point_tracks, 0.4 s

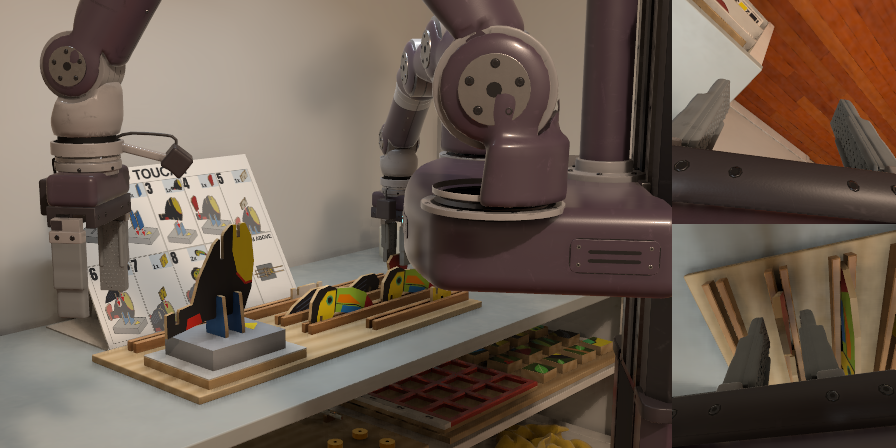R 117 62 1830, 0 98 19, 73 13 -68, 30. L -242 67 968, 0 98 19, -15 18 -97, 94. Base. Camera 1267, 0 -98 -19
0: (397.5, 193.2, 1.808)
1: (386.8, 253.8, 1.847)
2: (407.2, 257.8, 1.813)
10: (87.9, 171.1, 0.946)
11: (70.2, 305.2, 0.913)
12: (114.8, 276.5, 1.023)
base: (0.000, 0.000, 0.000)

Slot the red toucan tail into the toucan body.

0: (397.6, 195.5, 1.808)
1: (392.8, 257.2, 1.837)
2: (401.0, 258.8, 1.824)
10: (87.8, 171.2, 0.945)
11: (70.2, 305.4, 0.913)
12: (114.8, 276.5, 1.023)
